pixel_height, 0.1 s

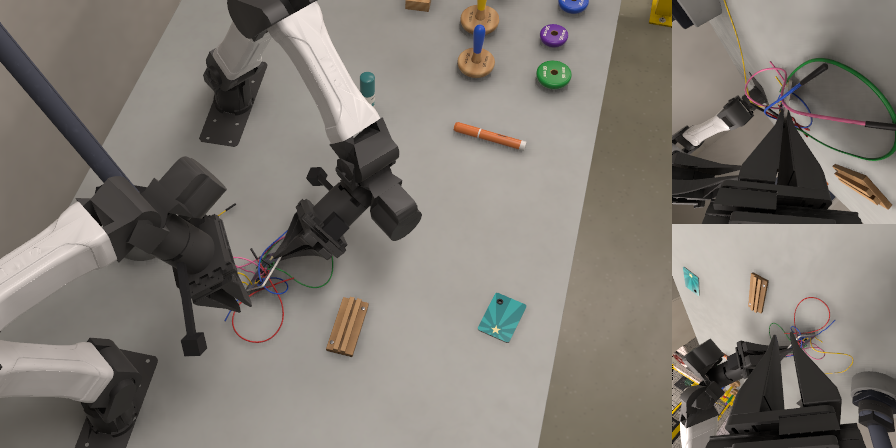R -170 1121 654, 41 90 18, -87 44 -21, 15. L -132 1241 809, -72 48 -50, 67 67 -32, 2. Camera 1278, -3 82 57, 100 4 0

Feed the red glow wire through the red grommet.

R239302158500500500500 L281252043493500485498
